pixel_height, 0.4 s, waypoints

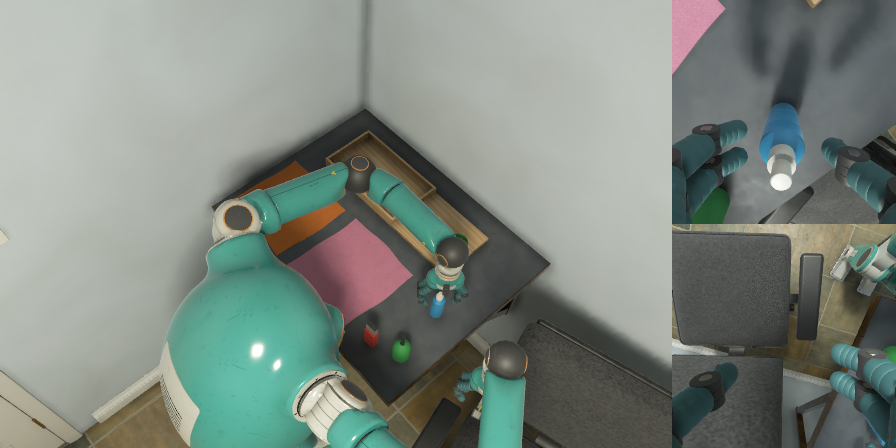R 288 1323 422, 0 100 -1, -86 0 51, 69, tips 0 -44 145, 12 43 146, -12 43 146. L 243 1468 739, 0 100 1, 100 0 -9, 56, tips 0 37 146, 12 -36 147, -12 -36 147. Base. Camera 1550, -1 83 55, 100 2 0

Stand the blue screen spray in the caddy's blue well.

R482401227500501500501t500499500i500501500m500501500 L438300068499500500483t500491500i500509500m500509500 B500500500
